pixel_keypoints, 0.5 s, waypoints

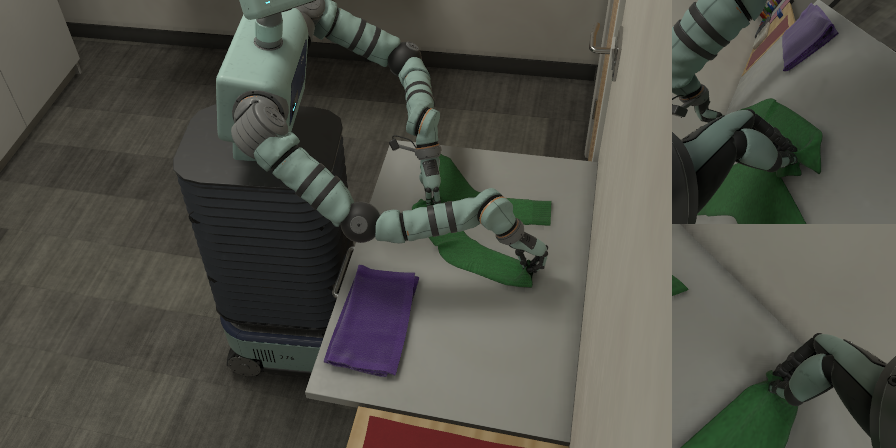R 450 98 1938, 10 68 73, 93 20 -31, 0, tips 12 27 103, 17 37 104, 4 37 103. L 235 -57 2109, 10 68 72, -20 -70 69, 0, tips 12 -34 104, 18 -42 105, 3 -41 105. Base. Camera 2320, -10 -68 -73

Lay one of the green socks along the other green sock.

R697487488689540488697542488t505531486i497481489m500491496 L593393486t506469483i498521489m502509495 B500500500
